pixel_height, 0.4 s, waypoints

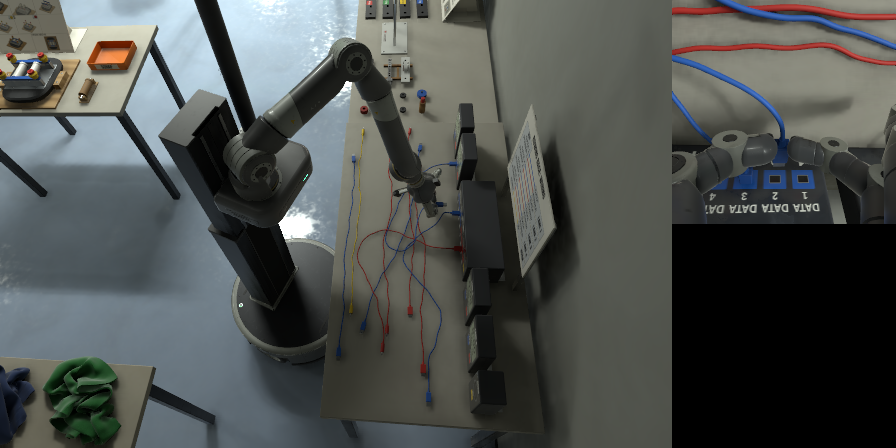R 240 1455 936, 43 90 4, 3 -6 100, 7, tips 0 -18 158, 30 101 175, 0 13 160, -30 126 155. Base. Camera 1507, -7 86 51, 100 8 0

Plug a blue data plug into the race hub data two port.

R440203054500501500493t500508495i500506495m500488493r500500500 B500500500
